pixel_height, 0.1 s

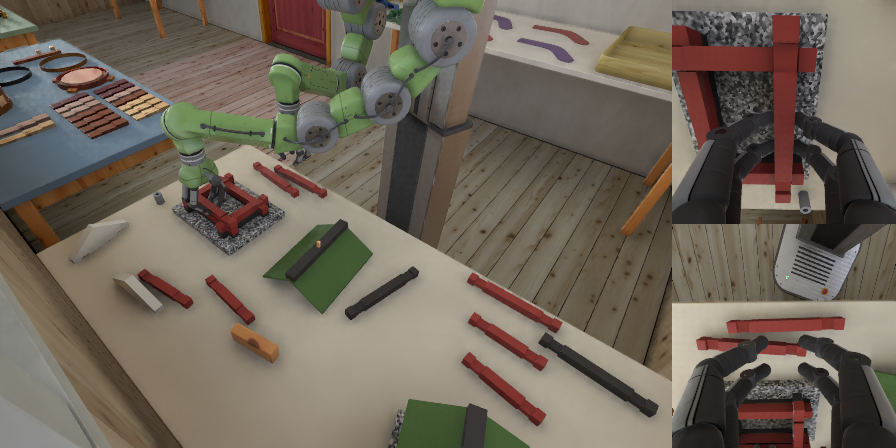R -126 646 955, 0 100 0, 76 0 -65, 33, tips 19 -25 146, 18 24 146, -18 24 147, -18 -24 147. L -347 684 773, 1 100 0, -65 0 -76, 16, tips 18 16 146, 18 -16 146, -18 -16 146, -18 16 146. Base. Camera 756, 0 70 72, 100 0 0

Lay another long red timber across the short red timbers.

R292155110500500500501t500500500i500500500m500500500r500500500 L206201083500500500485t500488496i500518493m500518493r500483494 B500500500
